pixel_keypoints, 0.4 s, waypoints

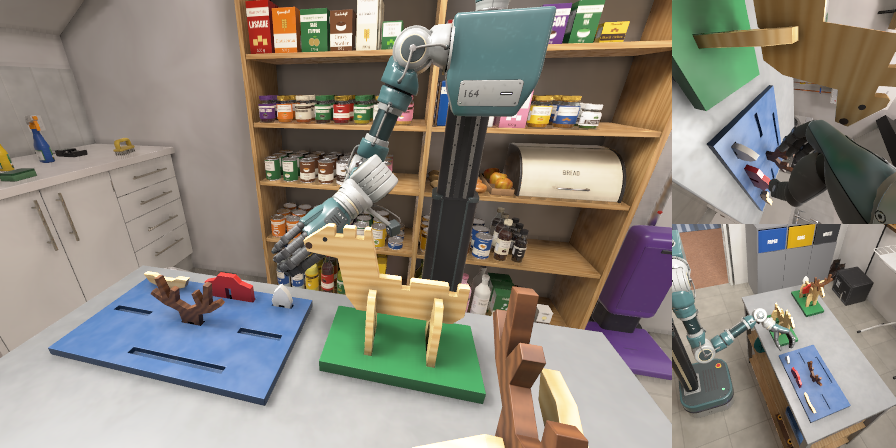R -83 70 584, -74 51 45, -22 45 -87, 42, tips 15 18 124, 21 75 125, 4 75 126, -13 75 121, -27 78 109. Base. Camera 425, 0 -91 -41

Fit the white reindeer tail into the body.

R492537526455566526442595519t500500500i500500500m500500500r500500500l500500500
